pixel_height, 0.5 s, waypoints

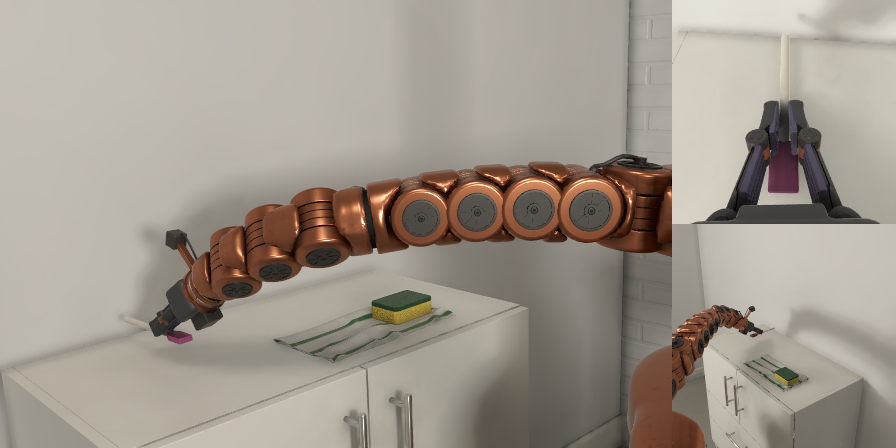R -290 388 1192, -62 56 55, 66 0 75, 9. Camera 449, -1 20 98, 100 5 0

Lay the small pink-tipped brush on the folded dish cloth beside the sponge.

R245313064500569501491
